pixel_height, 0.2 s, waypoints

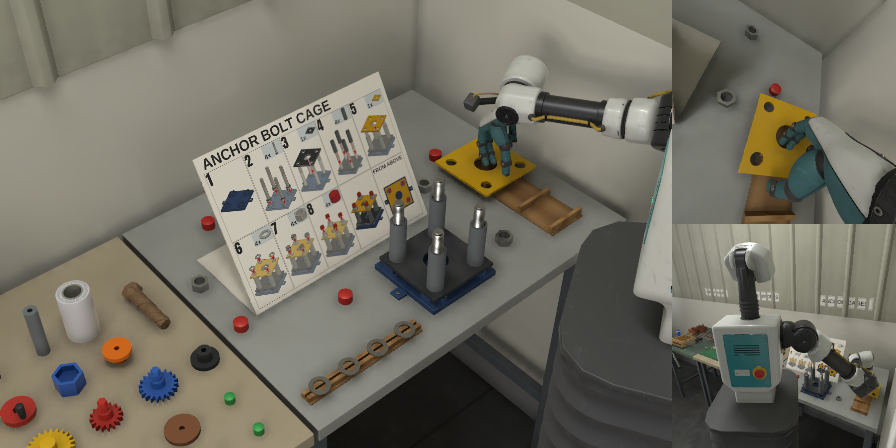R 300 1176 1519, 10 95 -30, -32 31 89, 55, tips 15 12 125, 23 82 126, 6 81 126, -10 41 66, -22 39 60. Base. Camera 1237, -1 66 75, 100 2 0

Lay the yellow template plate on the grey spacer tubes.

R495167046500500499499t500500500i500500500m500500500r500500500l501500500 B500500500
